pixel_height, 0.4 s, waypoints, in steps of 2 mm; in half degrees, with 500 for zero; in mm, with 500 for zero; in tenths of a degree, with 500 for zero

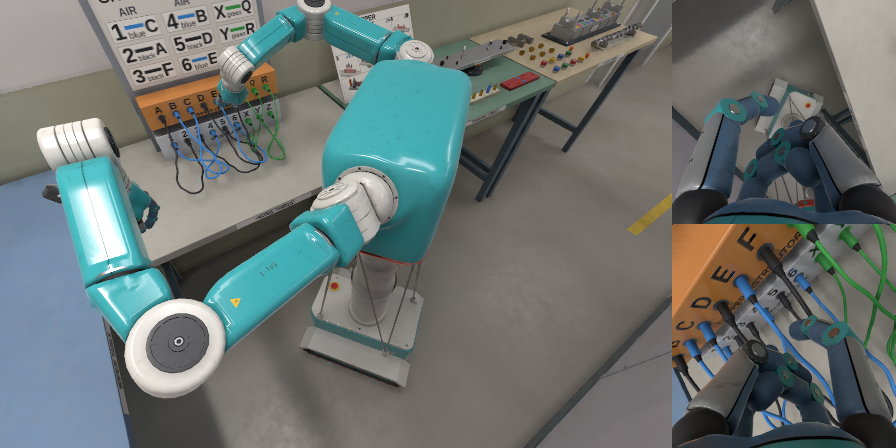R -319 555 924, -34 78 53, 43 63 -65, 0, tips 0 18 95, 15 0 123, 0 -16 67, -15 0 123. L -360 481 369, -15 98 14, -75 -21 63, 0, tips 0 -18 95, 15 0 123, 0 16 67, -15 0 123. Base. Camera 1597, 1 78 62, 100 -1 0

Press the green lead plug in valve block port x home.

R259122501532502520500t500505489i500500500m500500509r499500500 L138228558t500494490i500500500m500501509r500500500
